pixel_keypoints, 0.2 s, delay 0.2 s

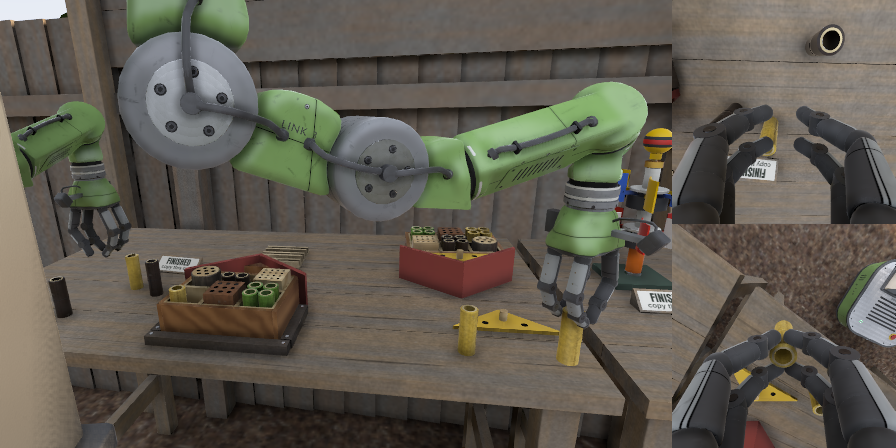R 328 120 566, 3 96 28, -87 16 -46, 2, tips 19 -10 146, 18 8 147, -18 8 147, -18 -7 147. L -497 50 875, 2 96 29, -99 -3 16, 22, tips 18 19 147, 18 -19 147, -18 -19 146, -18 19 147. Base. Camera 404, -2 -96 -29

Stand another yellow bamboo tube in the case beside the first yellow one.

R711429526704552522696556528t500503499i500495498m500496499r500506498 L258451500261533499276534500t500500500i500500500m500500500r500500500 B500500500
